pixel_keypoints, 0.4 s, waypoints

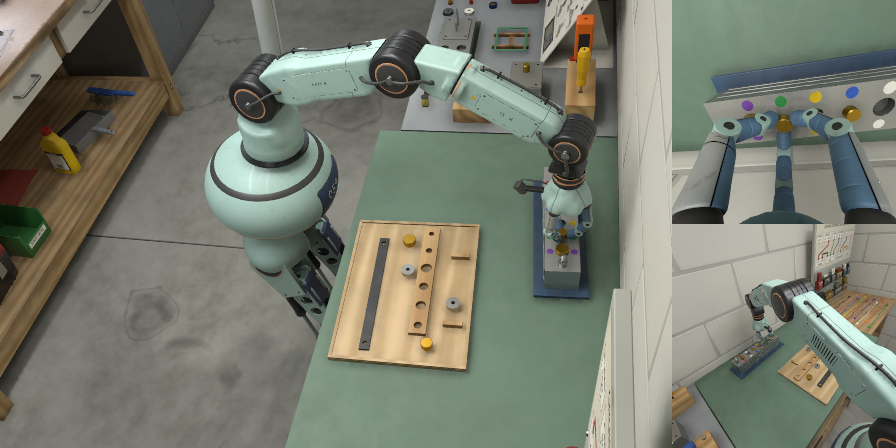R 470 16 1510, 15 67 72, 74 -56 37, 15, tips 0 -16 146, 14 8 146, -13 7 146. Base. Camera 1270, -16 -67 -72

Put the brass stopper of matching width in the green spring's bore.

R728450501718519499730502502t500496500i503502500m496503500 B500500500
